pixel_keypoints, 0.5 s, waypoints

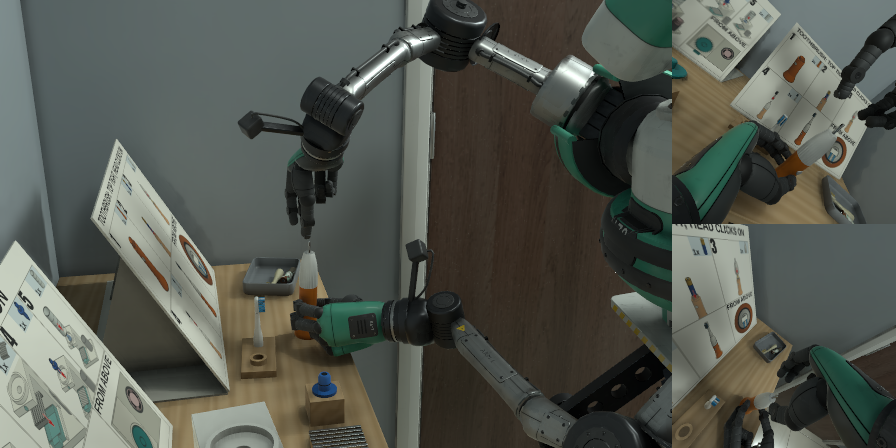R -49 -3 1111, -3 93 35, -22 -35 91, 38, tips 15 20 124, 24 72 125, 6 73 125, -10 40 66, -21 39 59. L -41 126 1153, -55 -7 83, 82 -20 53, 20, tips 13 -27 124, 22 -61 125, 5 -61 125, -10 -43 56, -22 -42 51. Base. Camera 562, -1 -94 -34

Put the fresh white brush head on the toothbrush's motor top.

R445387483463511498430502469t500502500i500499500m500497500r500500500l500500500 L517643501479619498466625505t504462484i498522490m500519491r500500500l500500500 B500500500
